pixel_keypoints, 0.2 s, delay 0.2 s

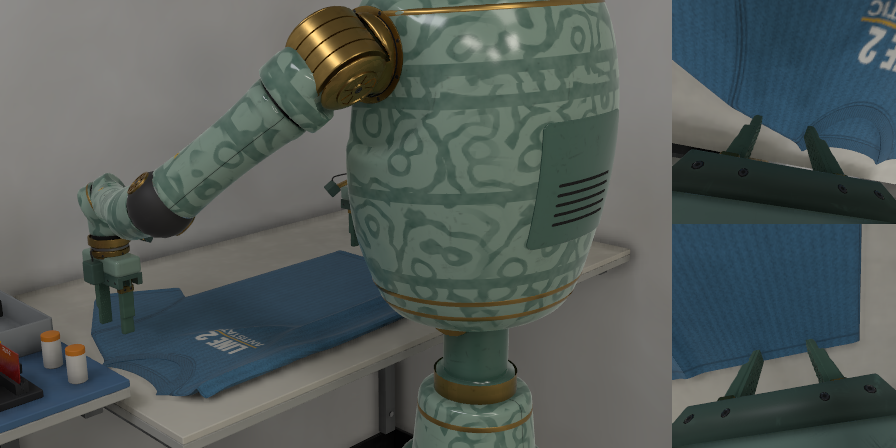R 67 42 1962, 2 96 27, -69 -18 70, 60. L -371 164 1556, 2 97 26, 70 17 -69, 59. Base. Camera 614, -2 -96 -27

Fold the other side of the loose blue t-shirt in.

R529464504544551504517539504 L276563505294673506270655505 B500500500
